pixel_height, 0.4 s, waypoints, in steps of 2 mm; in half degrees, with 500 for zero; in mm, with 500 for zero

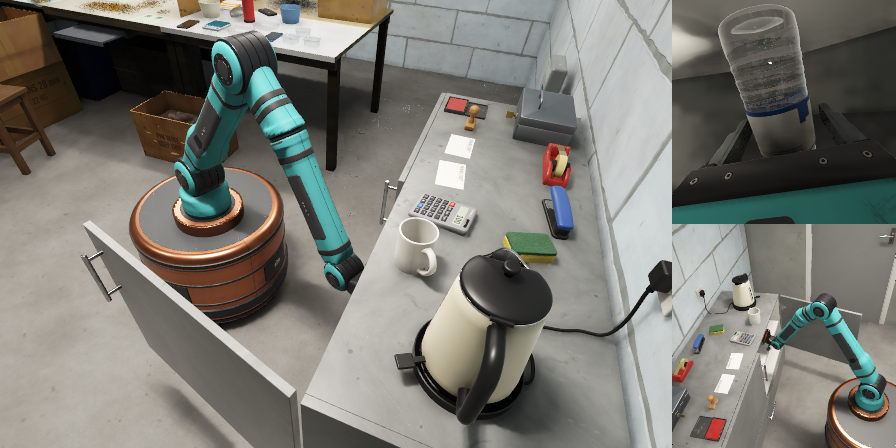R 207 778 508, 72 9 -69, 69 0 72, 93. Camera 1436, 2 67 74, 100 -3 0

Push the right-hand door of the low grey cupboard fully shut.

R400317329500500500500
